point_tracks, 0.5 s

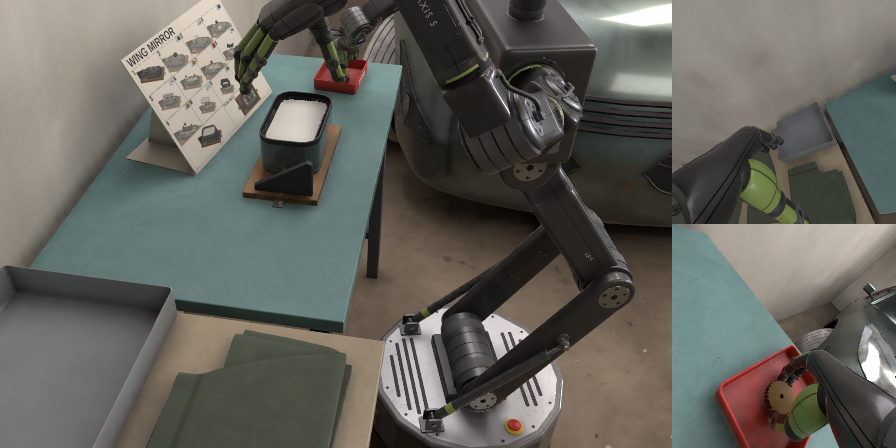R 15 -420 2010, 0 78 63, -19 -62 76, 41, tips 15 19 124, 24 75 125, 6 75 125, -10 42 56, -22 42 51. L -57 -191 923, -1 77 63, 100 -5 7, 96, tips 15 12 123, 21 -106 124, 4 -106 125, -13 -107 122, -28 -104 102. Base. Camera 1791, 1 -77 -63
0: (340.4, 33.2, 1.935)
1: (342.3, 78.5, 1.987)
2: (338.1, 68.6, 2.033)
3: (0.015, 0.019, 0.124)
4: (0.024, 0.075, 0.125)
5: (0.006, 0.075, 0.125)
6: (-0.010, 0.042, 0.056)
7: (-0.022, 0.042, 0.051)
10: (287.9, -17.1, 0.847)
11: (335.9, 73.0, 0.928)
12: (245.9, 76.2, 0.919)
13: (0.015, 0.012, 0.123)
14: (0.021, -0.106, 0.124)
15: (0.004, -0.106, 0.125)
16: (-0.013, -0.107, 0.122)
17: (-0.028, -0.104, 0.102)
base: (0.000, 0.000, 0.000)

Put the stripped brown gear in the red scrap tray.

0: (340.3, 34.1, 1.937)
1: (341.7, 78.1, 1.995)
2: (338.5, 70.6, 2.030)
3: (0.017, 0.045, 0.118)
4: (0.022, 0.061, 0.122)
5: (0.006, 0.063, 0.121)
6: (-0.011, 0.043, 0.056)
10: (288.1, -16.8, 0.847)
11: (336.1, 73.3, 0.927)
12: (246.1, 76.4, 0.919)
